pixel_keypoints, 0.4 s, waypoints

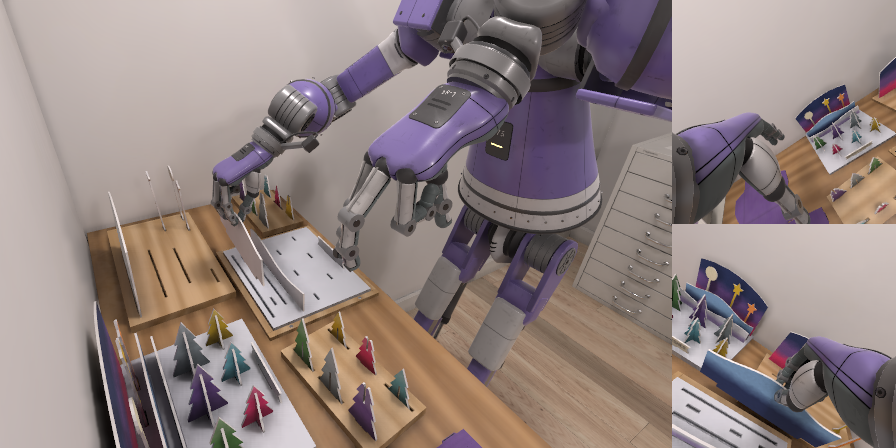R -187 -14 747, -15 88 45, -83 13 -54, 0, tips 15 39 124, 24 53 125, 7 53 125, -10 42 56. L 59 8 378, -3 86 52, 84 -26 47, 96, tips 15 12 123, 23 -106 124, 6 -106 125, -10 -41 66. Base. Camera 1337, 3 -86 -52

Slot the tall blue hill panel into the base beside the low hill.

R429424518431510519421512520t502512495i498495498m499495497r500499500 L578322501t500500500i499500500m500500500r500500500 B500500500
